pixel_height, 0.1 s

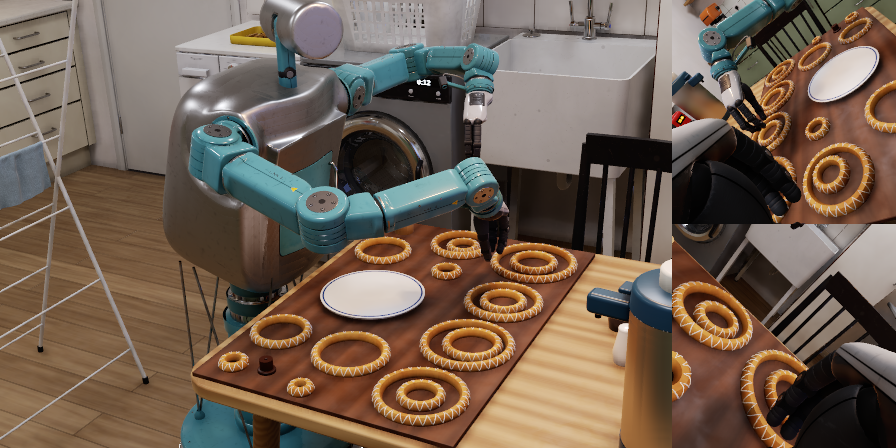R 265 786 1698, 4 100 6, 50 -7 86, 19, tips 15 29 125, 21 64 126, 4 63 125. L 271 700 2044, -4 99 -10, 11 10 99, 19, tips 15 -30 124, 21 -64 125, 4 -64 125. Base. Camera 881, -2 39 92, 100 5 0

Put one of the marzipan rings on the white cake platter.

R490249096500500500499t500501499i500500500m500500500 L472154178497502502501t500501500i500501500m500500500 B500500500
